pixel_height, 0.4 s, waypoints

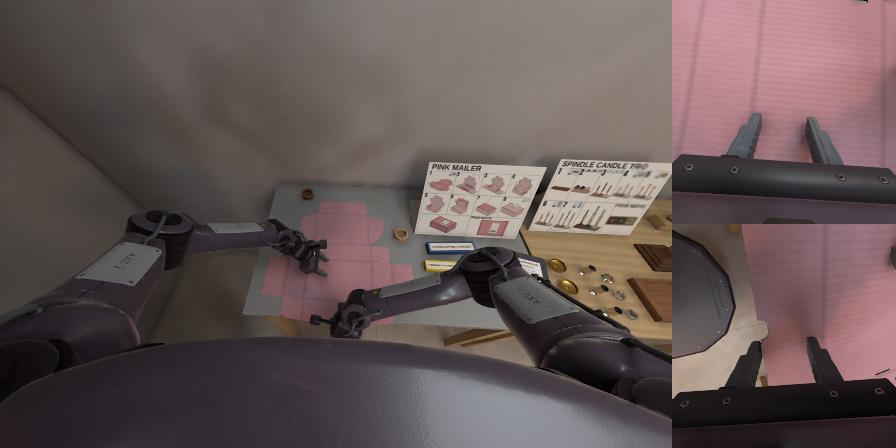R 29 813 165, 2 94 34, 6 -34 94, 50. L -42 806 343, 51 86 -3, -6 0 -100, 49. Base. Camera 824, 0 83 56, 100 0 0

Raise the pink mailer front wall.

R344310040500500500500 L323267009500500502500 B500500500
